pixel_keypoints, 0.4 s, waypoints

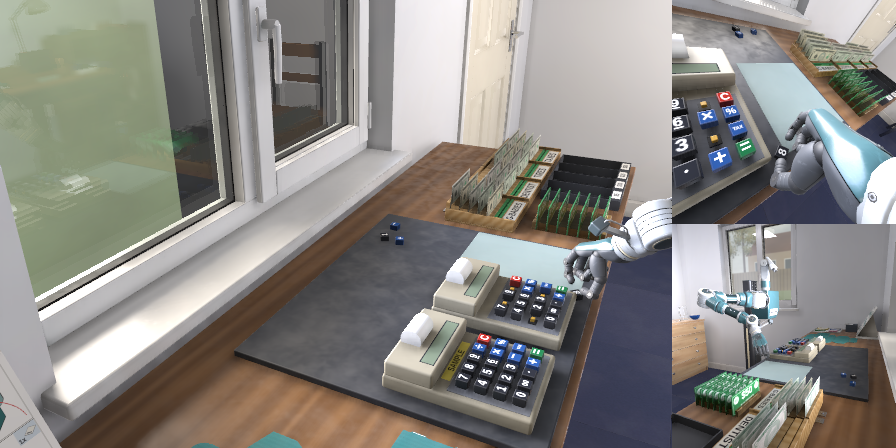R 479 133 1206, -24 90 36, -19 -41 89, 18, tips 17 24 107, 17 70 108, 6 44 74, -10 40 66, -21 39 59. Base. Camera 1413, -1 -91 -42

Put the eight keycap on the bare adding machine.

R759526504741612506731600502t500500500i500500500m500500499r500500500l500500500 B500500500
